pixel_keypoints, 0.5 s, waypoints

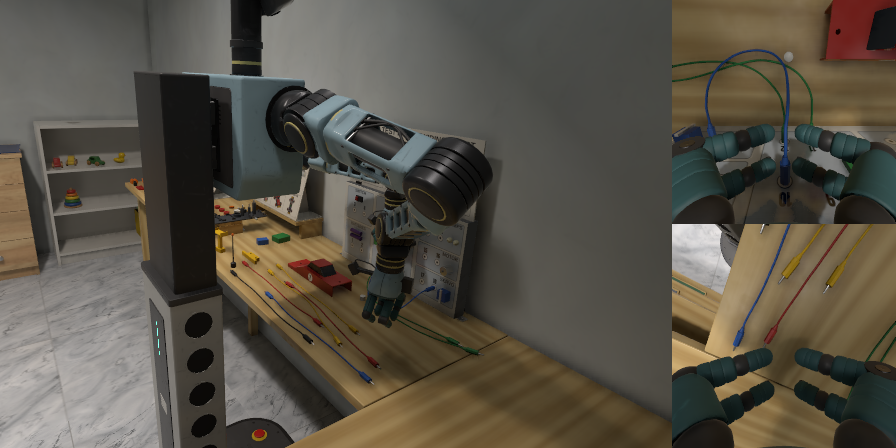R 100 218 962, -8 95 32, 44 -25 86, 18, tips 19 -17 109, 19 17 109, -19 17 109, -19 -17 109. L 158 82 1257, -4 95 32, -58 -28 76, 16, tips 19 17 109, 19 -16 108, -19 -15 108, -19 16 109. Base. Camera 593, 5 -95 -31

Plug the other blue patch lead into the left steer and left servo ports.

R526620463515699475526691461t500500500i500500500m500500500r500500500 L530472460522530462534537461t500501500i500498501m500499501r500502501 B500500500
